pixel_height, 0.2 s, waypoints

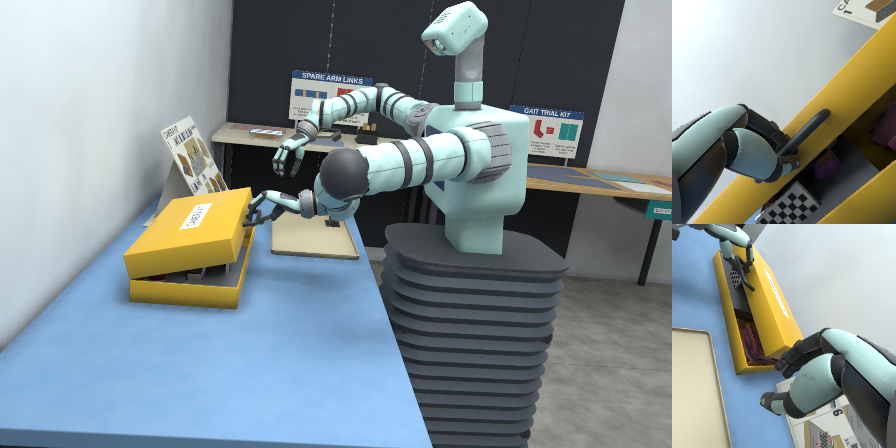R -103 307 1533, -11 99 -10, -71 -15 -69, 28, tips 12 19 104, 18 60 105, 4 60 105. L -150 366 1230, -66 75 -3, 75 66 4, 0, tips 13 -34 103, 18 -47 105, 4 -44 105. Base. Camera 488, 3 28 96, 99 -11 0

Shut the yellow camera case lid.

R286171182500500500501t500500500i500500500m500500500 L253221119t501488495i499507497m500503498
